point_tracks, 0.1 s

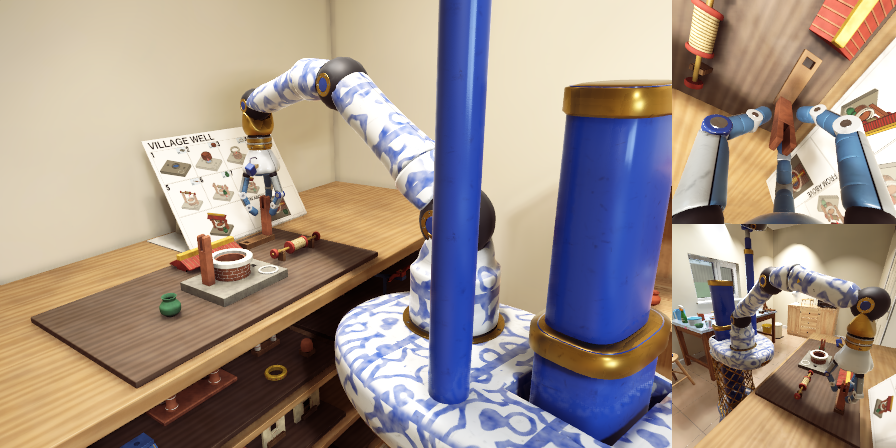R -176 -38 1254, 4 96 29, -80 -15 58, 34, tips 0 -25 146, 22 13 147, -22 13 147. Base. Camera 1287, -3 -95 -30
0: (260.0, 159.4, 1.219)
1: (271.8, 208.9, 1.238)
2: (256.2, 206.1, 1.270)
3: (0.000, -0.025, 0.146)
4: (0.022, 0.013, 0.147)
5: (-0.022, 0.013, 0.147)
base: (0.000, 0.000, 0.000)

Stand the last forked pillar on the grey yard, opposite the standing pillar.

0: (260.0, 160.4, 1.220)
1: (271.7, 209.8, 1.239)
2: (256.3, 207.0, 1.270)
3: (0.000, -0.024, 0.146)
4: (0.021, 0.012, 0.147)
5: (-0.020, 0.012, 0.147)
